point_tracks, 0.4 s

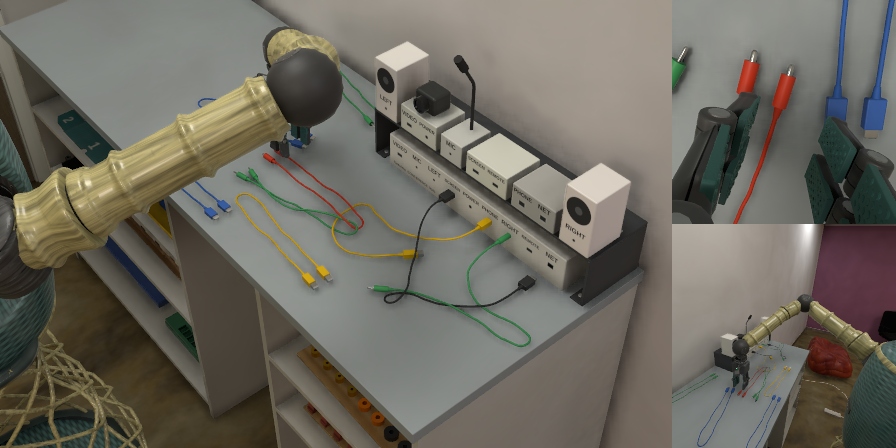R -97 -178 2095, 1 70 71, 72 -50 48, 46. Base. Camera 2202, -4 -73 -68
0: (286.4, 93.2, 2.010)
1: (277.3, 145.7, 2.080)
2: (300.7, 131.4, 2.111)
base: (0.000, 0.000, 0.000)

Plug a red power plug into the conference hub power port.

0: (285.2, 99.9, 2.017)
1: (280.6, 149.2, 2.093)
2: (295.2, 140.3, 2.112)
